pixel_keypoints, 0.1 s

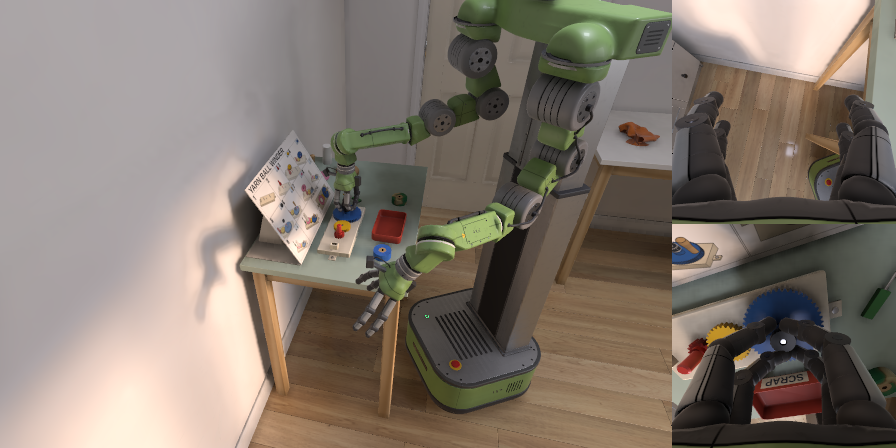R 40 -61 1491, 4 80 60, 47 -55 69, 2, tips 19 -15 147, 18 3 144, -18 14 147, -18 1 141. L 70 199 1029, -57 63 53, 8 -60 80, 126, tips 18 74 147, 18 -74 147, -18 -74 147, -18 74 147. Base. Camera 902, -3 -80 -60

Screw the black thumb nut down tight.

R509427496507475491513466501t500497499i500520503m500504500r500476506 L559579500528587500527654500t500500500i500500500m500500500r500500500 B500500500
